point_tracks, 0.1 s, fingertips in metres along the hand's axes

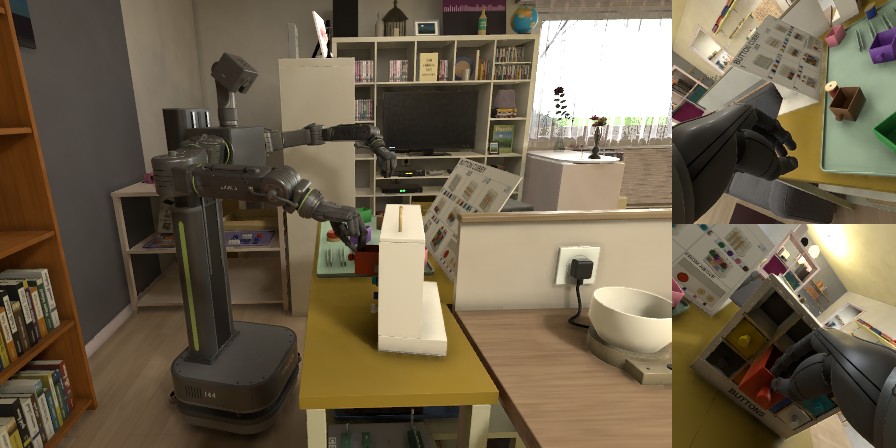R 43 46 827, 38 91 16, 91 -34 -23, 0, tips 12 33 104, 21 45 106, 7 44 106, -8 36 47, -18 35 43. L 203 -196 1587, 10 98 16, -58 -8 81, 6, tips 12 -31 104, 20 -48 105, 5 -49 105, -8 -34 55, -18 -33 50. Base. Camera 1200, -2 -96 -27
0: (333.9, 192.1, 0.808)
1: (350.9, 246.4, 0.829)
2: (359.7, 243.3, 0.825)
3 thumb: (0.012, 0.033, 0.104)
4 index: (0.021, 0.045, 0.106)
5 middle: (0.007, 0.044, 0.106)
6 ring: (-0.008, 0.036, 0.047)
7 little: (-0.018, 0.035, 0.043)
10: (382.9, 144.1, 1.567)
11: (383.2, 174.4, 1.597)
12: (387.5, 174.2, 1.576)
13 thumb: (0.012, -0.031, 0.104)
14 index: (0.020, -0.048, 0.105)
15 middle: (0.005, -0.049, 0.105)
16 ring: (-0.008, -0.034, 0.055)
17 little: (-0.018, -0.033, 0.050)
base: (0.000, 0.000, 0.000)

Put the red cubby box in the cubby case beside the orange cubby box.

0: (338.3, 192.1, 0.807)
1: (355.1, 246.5, 0.828)
2: (364.1, 243.4, 0.823)
3 thumb: (0.013, 0.045, 0.099)
4 index: (0.019, 0.041, 0.104)
5 middle: (0.005, 0.035, 0.101)
10: (382.9, 144.1, 1.567)
11: (383.2, 174.4, 1.597)
12: (387.4, 174.2, 1.576)
13 thumb: (0.012, -0.030, 0.104)
